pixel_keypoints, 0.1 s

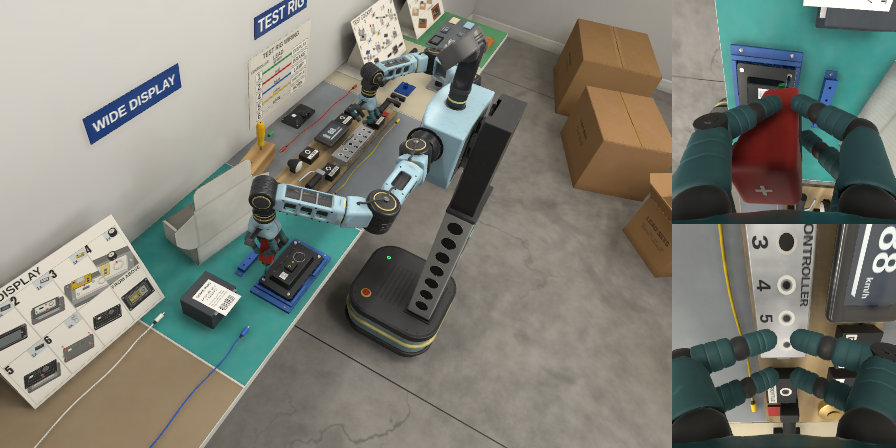R 109 -413 2004, -11 66 74, -86 -44 26, 9, tips 19 -13 109, 19 12 109, -19 13 109, -19 -12 109. L -198 67 1391, -8 65 75, -91 -36 21, 6, tips 20 13 128, 19 -10 128, -19 -30 131, -19 22 129. Base. Camera 1299, 11 -66 -74

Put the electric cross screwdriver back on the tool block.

R530309500528348501524346499t500500500i500500500m500500500r500500500 L429493499427532499432536500t499487494i501509497m501544478r501459473 B500500500
